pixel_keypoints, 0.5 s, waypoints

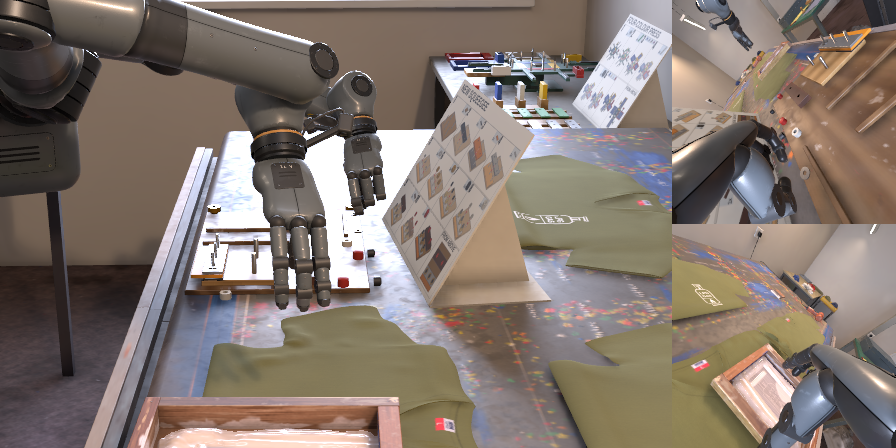R -38 61 1291, 0 95 32, 21 31 -93, 96, tips 17 -13 122, 29 106 123, 6 107 125, -18 107 121. L 51 -22 2002, 17 95 27, -4 -27 96, 9, tips 17 -29 107, 26 -65 109, 6 -44 75, -13 -40 66. Base. Camera 657, 0 -95 -32

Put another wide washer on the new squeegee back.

L511410504522502504523509504t500501500i500500500m500500500r500500500 B500500500
